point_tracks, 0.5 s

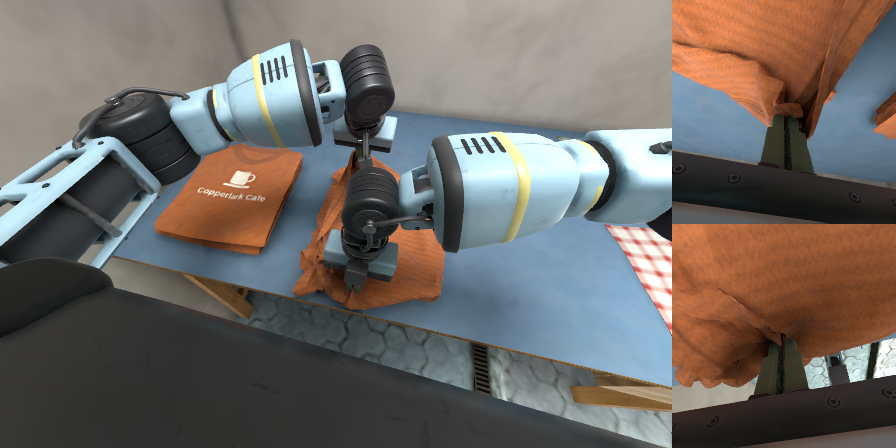R 35 117 435, -5 69 73, 97 22 -14, 4. L 64 -158 521, 10 18 98, -97 -21 14, 3. Base. Head 14 54. Camera 1255, 0 -58 -81
0: (361.1, 245.4, 0.348)
1: (347.0, 281.8, 0.437)
2: (359.2, 285.0, 0.433)
10: (363.6, 123.2, 0.404)
11: (357.6, 154.2, 0.523)
12: (367.5, 155.8, 0.520)
base: (0.000, 0.000, 0.000)
head: (0.250, 0.951)

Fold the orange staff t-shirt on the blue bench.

0: (376.2, 228.2, 0.310)
1: (358.5, 272.3, 0.398)
2: (369.7, 275.1, 0.395)
10: (377.5, 101.9, 0.369)
11: (368.7, 140.0, 0.488)
12: (378.2, 141.4, 0.485)
head: (0.249, 0.948)
